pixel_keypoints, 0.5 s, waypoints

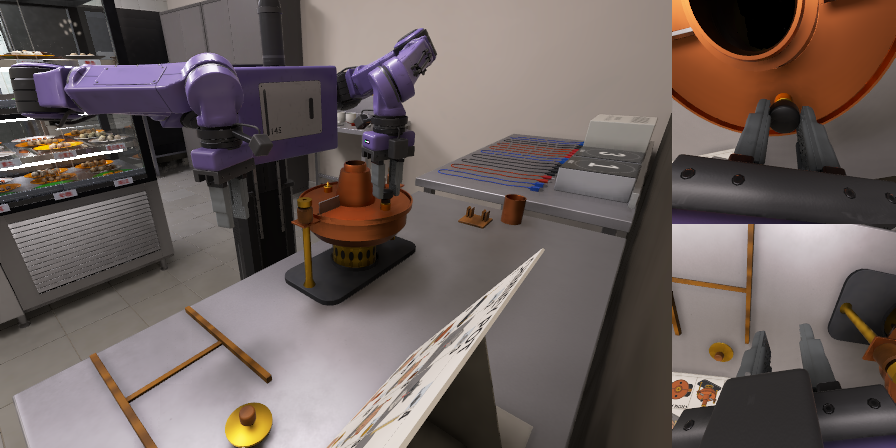R -179 -14 603, 2 91 41, 38 -39 84, 32. L 106 -71 732, 2 90 43, 91 -19 36, 29. Base. Camera 455, -2 -91 -41

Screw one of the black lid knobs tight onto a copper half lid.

R386384500 L552364501556443518541455482 B500500500
